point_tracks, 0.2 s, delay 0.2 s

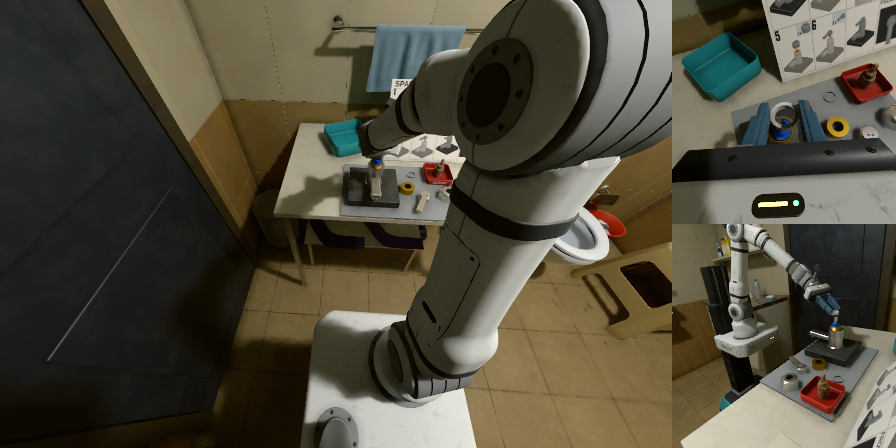R 148 -248 703, 27 -27 92, 94 27 -20, 33. Base. Camera 622, 0 -60 -80
0: (378.6, 141.4, 0.592)
1: (373.9, 142.1, 0.708)
2: (390.6, 145.6, 0.697)
base: (0.000, 0.000, 0.000)

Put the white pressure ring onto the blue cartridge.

0: (373.9, 150.6, 0.620)
1: (374.3, 150.8, 0.733)
2: (380.5, 152.0, 0.729)
